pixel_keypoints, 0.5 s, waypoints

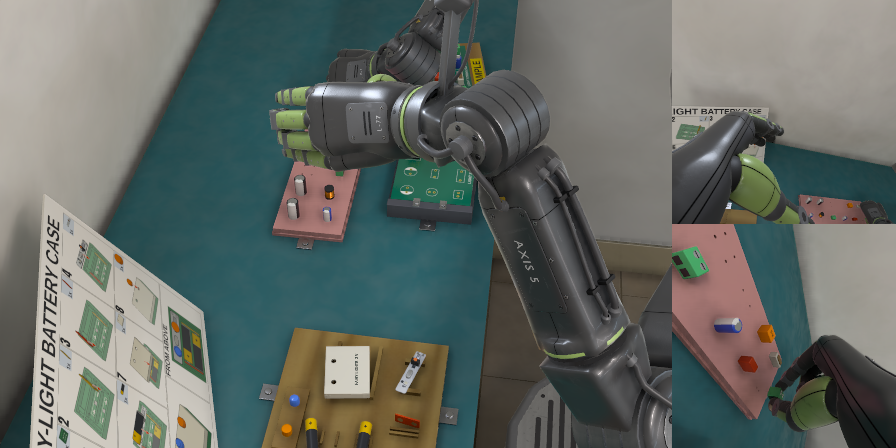R 35 -212 1580, 14 9 99, -99 -8 15, 1, tips 15 34 125, 16 57 126, 6 44 69, -10 40 61, -21 40 55. L 8 -120 909, -3 -20 98, 99 -10 1, 96, tips 15 12 123, 21 -106 124, 4 -106 125, -13 -107 122, -28 -104 102. Base. Camera 1022, -5 -70 -71

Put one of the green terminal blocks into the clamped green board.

R569275472557302476548306472t501509498i501490497m500500495r500501496l499501497 L514327500567302500448320500 B500500500
